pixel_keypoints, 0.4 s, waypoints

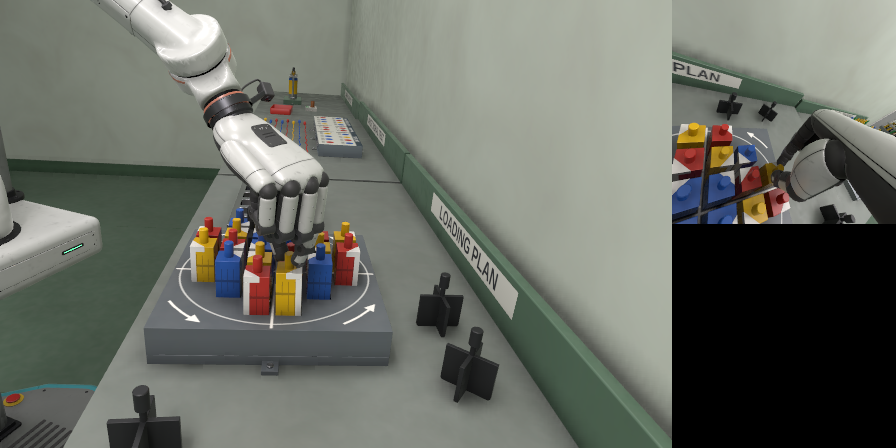R -64 39 661, -1 93 37, 82 22 -53, 1, tips 22 50 176, 23 79 178, 9 64 89, -15 61 80, -31 59 73. Camera 443, 7 -92 -37

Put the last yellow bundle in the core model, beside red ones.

R450426507449546504457551508t502516495i503486495m500500500r500500500l501500500
